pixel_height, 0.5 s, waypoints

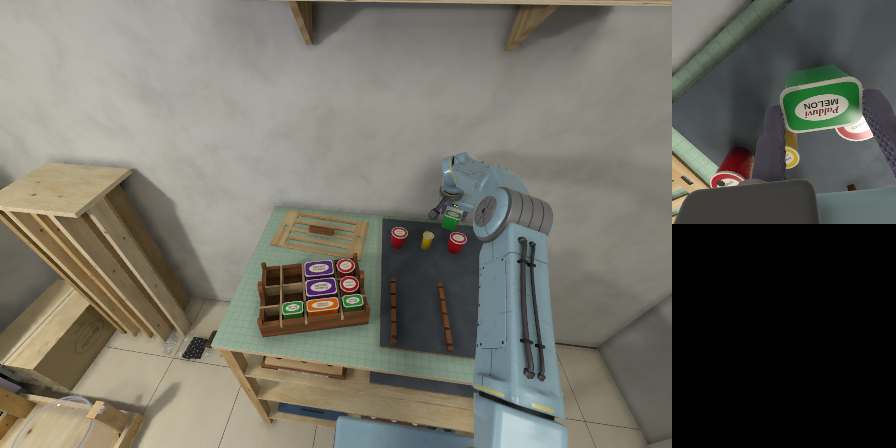R 365 617 732, 13 97 22, 86 0 -52, 52. Camera 739, 0 68 73, 100 0 0

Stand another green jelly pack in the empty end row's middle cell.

R397223142499532500496
